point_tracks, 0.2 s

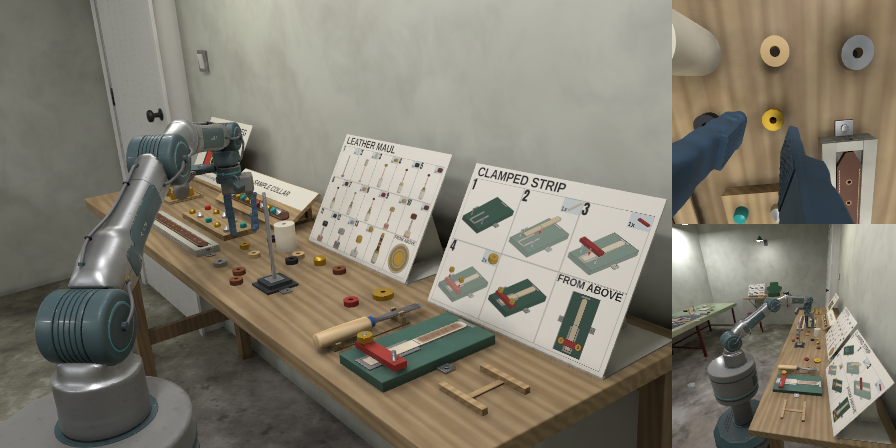R -263 15 1876, 9 95 30, -98 14 -15, 39. Camera 1434, -9 -95 -30
0: (229.5, 185.0, 1.840)
1: (246.6, 227.2, 1.881)
2: (224.4, 230.3, 1.872)

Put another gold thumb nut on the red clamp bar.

0: (229.8, 188.3, 1.842)
1: (247.0, 230.4, 1.882)
2: (224.7, 233.5, 1.873)
